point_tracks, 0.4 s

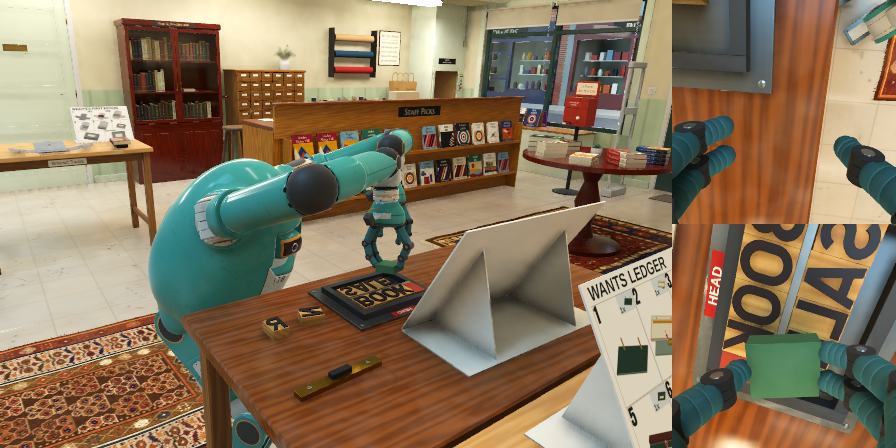R 125 89 1181, 6 98 21, -80 -8 59, 45, tips 0 -31 145, 12 31 146, -12 31 146. L 149 30 1346, 3 97 23, -58 -17 80, 70, tips 0 44 146, 12 -43 146, -12 -42 146. Base. Camera 529, 2 -95 -30
0: (385.7, 210.9, 1.156)
1: (399.7, 262.0, 1.162)
2: (375.9, 258.7, 1.200)
3: (0.000, -0.031, 0.145)
4: (0.012, 0.031, 0.146)
5: (-0.012, 0.031, 0.146)
10: (389.7, 190.5, 1.319)
11: (379.0, 231.1, 1.382)
12: (401.0, 237.4, 1.310)
13: (0.000, 0.044, 0.146)
14: (0.012, -0.043, 0.146)
15: (-0.012, -0.042, 0.146)
base: (0.000, 0.000, 0.000)

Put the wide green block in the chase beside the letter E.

0: (388.2, 214.8, 1.212)
1: (399.0, 263.8, 1.211)
2: (385.4, 260.8, 1.252)
3: (0.000, -0.015, 0.140)
4: (0.012, 0.019, 0.144)
5: (-0.012, 0.019, 0.144)
10: (395.3, 182.8, 1.400)
11: (383.2, 219.9, 1.469)
12: (404.1, 227.3, 1.398)
15: (-0.012, -0.043, 0.146)
